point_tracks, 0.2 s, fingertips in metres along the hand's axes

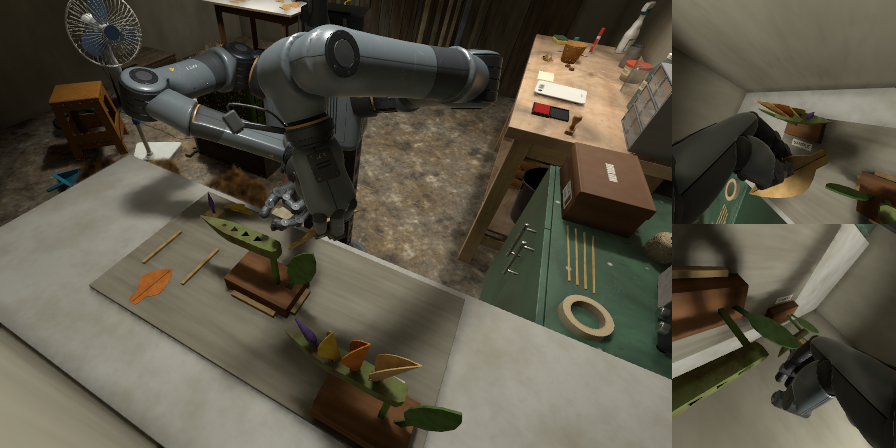R -124 -12 647, -62 58 -53, 74 66 -13, 14, tips 17 32 124, 25 62 125, 6 62 125, -13 41 67. L -23 4 515, -1 53 85, -43 -76 48, 0, tips 17 -40 123, 24 -52 124, 6 -52 123, -14 -42 56. Base. Camera 691, 4 -70 -71
0: (311.5, 184.4, 0.711)
1: (265.1, 210.9, 0.649)
2: (277.4, 222.3, 0.645)
3 thumb: (0.017, 0.032, 0.124)
4 index: (0.025, 0.062, 0.125)
5 middle: (0.006, 0.062, 0.125)
6 ring: (-0.013, 0.041, 0.067)
10: (316.9, 175.0, 0.413)
11: (317.2, 220.9, 0.519)
12: (322.5, 230.8, 0.510)
13 thumb: (0.017, -0.040, 0.123)
14 index: (0.024, -0.052, 0.124)
15 middle: (0.006, -0.052, 0.123)
16 ring: (-0.014, -0.042, 0.056)
base: (0.000, 0.000, 0.000)

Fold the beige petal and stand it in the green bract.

0: (312.2, 186.1, 0.713)
1: (266.1, 211.9, 0.650)
2: (278.5, 222.5, 0.644)
10: (264.7, 155.5, 0.412)
11: (286.9, 206.8, 0.517)
12: (289.4, 216.8, 0.505)
13 thumb: (0.020, -0.059, 0.114)
14 index: (0.023, -0.041, 0.120)
15 middle: (0.006, -0.045, 0.119)
16 ring: (-0.013, -0.042, 0.056)
